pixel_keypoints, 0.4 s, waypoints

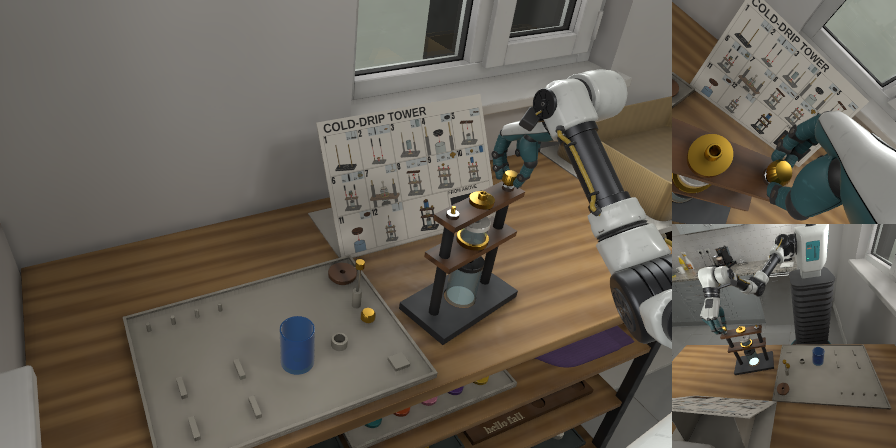R 317 -87 1054, -3 80 59, -46 -54 70, 21, tips 14 29 124, 24 64 126, 7 65 126, -10 41 57, -21 40 52. Base. Camera 825, 4 -80 -60

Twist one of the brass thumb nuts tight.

R688337500671432505674423495t502509497i499494499m500494497r500502499l500502499 B500500500
